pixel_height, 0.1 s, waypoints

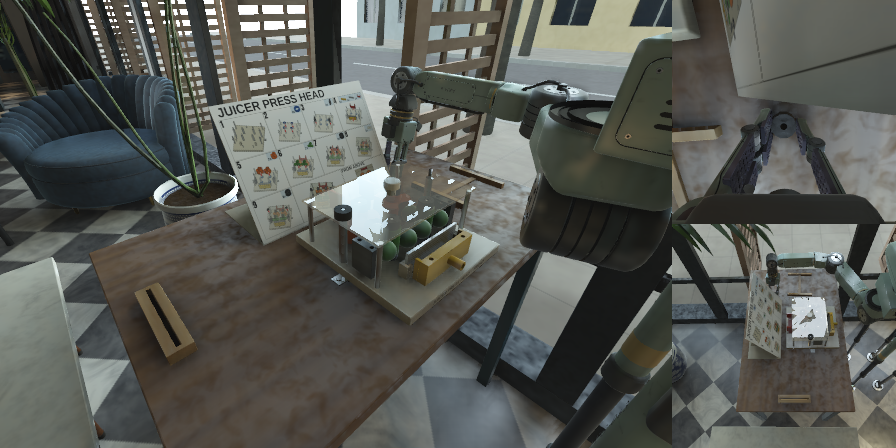R 158 398 911, -12 99 -8, -56 0 83, 30. Base. Camera 422, -1 54 84, 100 1 0

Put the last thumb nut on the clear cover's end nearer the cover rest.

R390168025500499500490 B500500500
